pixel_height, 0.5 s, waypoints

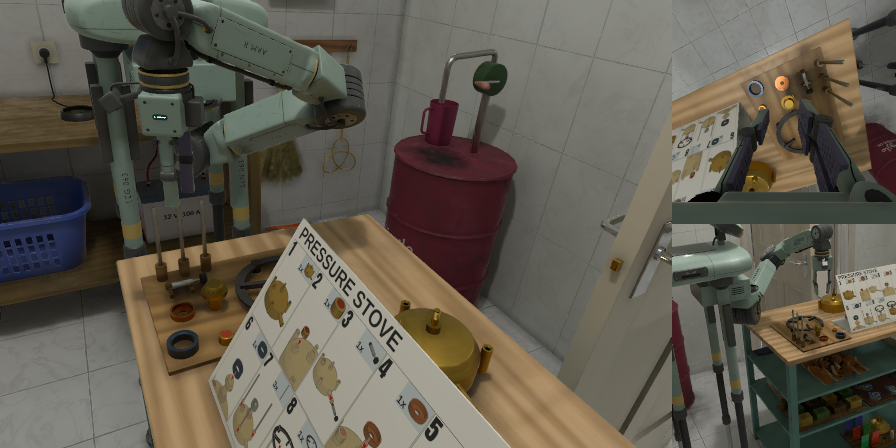R -217 313 640, -1 100 1, -8 -1 100, 38. Base. Camera 563, 4 49 87, 100 -7 0

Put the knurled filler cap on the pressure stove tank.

R212250176499456500500 B500500500
